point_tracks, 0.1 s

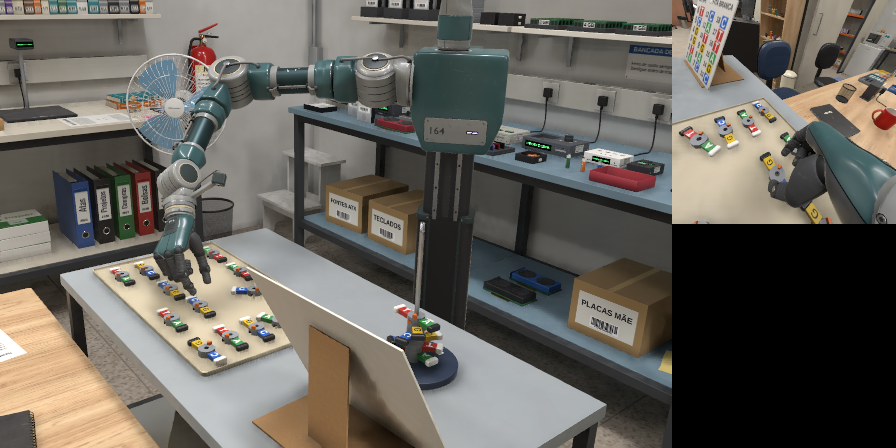R -268 115 1311, 38 91 17, -32 30 -90, 24, tips 15 20 125, 15 74 125, 6 43 74, -10 40 66, -21 39 60. Base. Camera 1457, 2 -94 -33
0: (171.9, 226.0, 1.290)
1: (203.3, 277.8, 1.330)
2: (191.9, 286.3, 1.291)
3: (0.015, 0.020, 0.125)
4: (0.015, 0.074, 0.125)
5: (0.006, 0.043, 0.074)
6: (-0.010, 0.040, 0.066)
7: (-0.021, 0.039, 0.060)
base: (0.000, 0.000, 0.000)

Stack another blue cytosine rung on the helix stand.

0: (172.0, 228.0, 1.291)
1: (203.2, 279.8, 1.331)
2: (191.9, 288.3, 1.292)
7: (-0.021, 0.039, 0.059)
